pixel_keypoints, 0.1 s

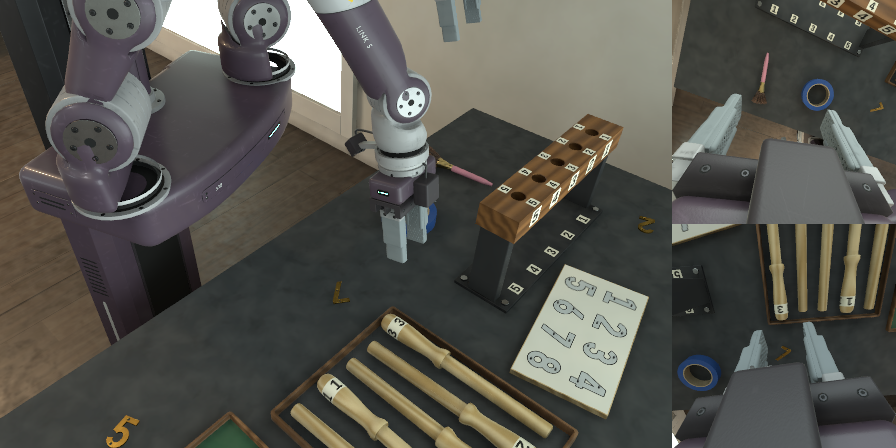R 101 27 849, 11 84 54, -60 49 -63, 44. L 231 -363 1082, 24 83 50, -53 54 -65, 94. Base. Camera 797, 0 -75 -66

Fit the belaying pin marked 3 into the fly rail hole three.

R583462508601553504576587507 L611119505611218499638189498
